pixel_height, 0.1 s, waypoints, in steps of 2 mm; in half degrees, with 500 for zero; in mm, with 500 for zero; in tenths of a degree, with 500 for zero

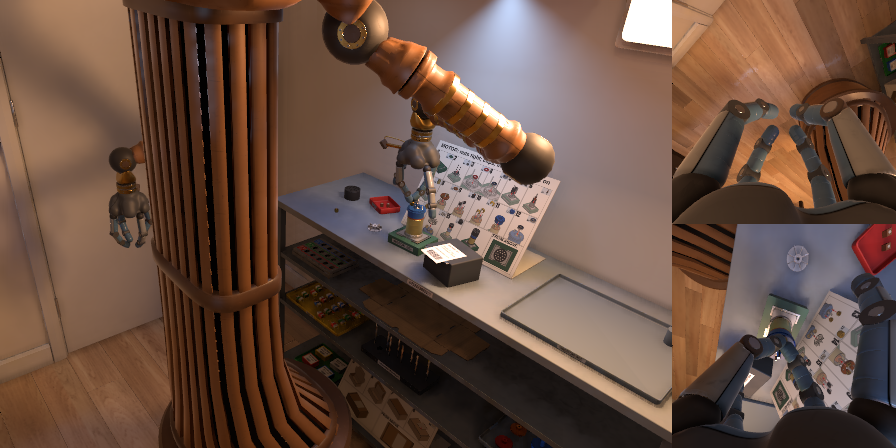R 265 634 1445, -1 100 1, 94 0 33, 0, tips 0 -10 180, 119 0 175, 2 5 177, -120 0 175. L -628 888 1548, 0 100 0, 63 0 77, 30, tips 0 25 179, 24 0 179, 0 -25 179, -25 0 179. Base. Camera 1589, 2 45 89, 100 -5 0

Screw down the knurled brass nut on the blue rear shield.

R412197475499529500500t500509494i501500499m499492495r499500500 L133239351500500500499t500500501i500500500m500500500r500500500 B500501500
